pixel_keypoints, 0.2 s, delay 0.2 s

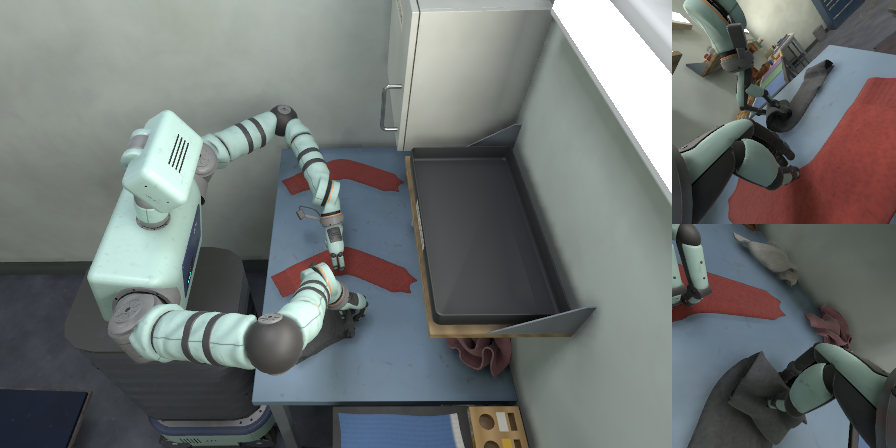R 37 231 1142, -11 64 76, 99 -2 17, 6, tips 10 23 105, 18 41 105, 2 43 108. L -1 111 1243, 6 73 68, -28 -64 71, 9, tips 13 -29 104, 18 -50 105, 3 -50 105. Base. Camera 1072, -2 -63 -77

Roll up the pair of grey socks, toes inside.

R522595491521631496528629492t507542479i496475485m503482489 L496512500497551502500566498t500500500i500500500 B500500500
